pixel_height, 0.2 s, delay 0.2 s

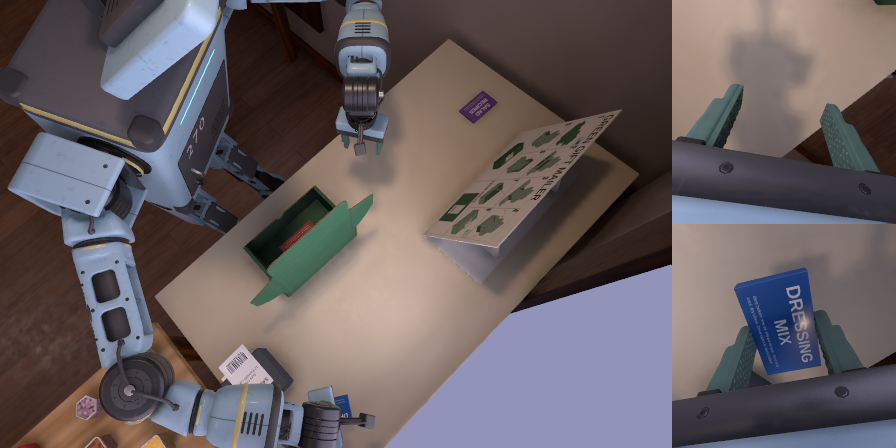R -98 973 -119, -1 100 -2, 22 -1 -98, 53. L -10 896 502, -1 100 -1, -96 0 28, 72. Base. Camera 1049, -8 95 31, 100 9 0

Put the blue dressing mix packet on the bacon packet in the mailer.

R332378117500500500487 L362145152 B500500500
